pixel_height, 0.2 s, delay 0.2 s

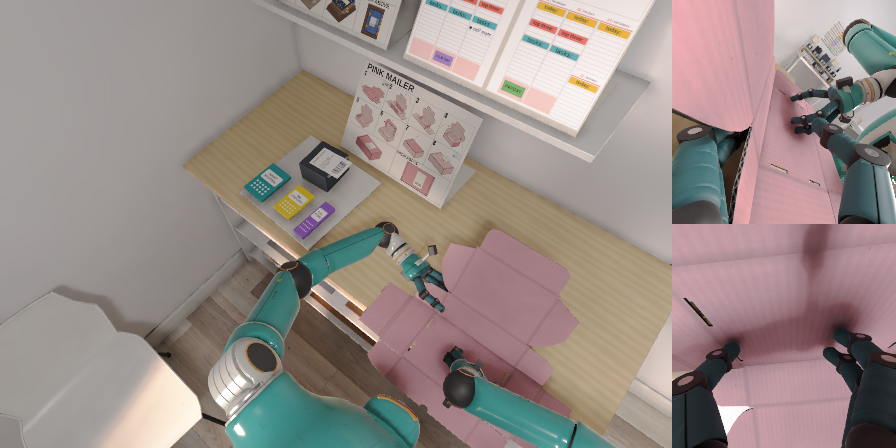R 232 1169 314, 31 87 39, -73 -4 68, 98, tips 0 -59 145, 12 61 145, -12 53 147. L 177 1123 476, 61 21 -77, -52 -63 -58, 62, tips 0 40 146, 12 -38 146, -12 -40 147. Base. Camera 1190, -8 84 54, 100 9 0

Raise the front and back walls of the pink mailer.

R474370007498500499498t500502501i500497501m500503500 L436308060543506475486t500501500i500507500m500501500 B500500500
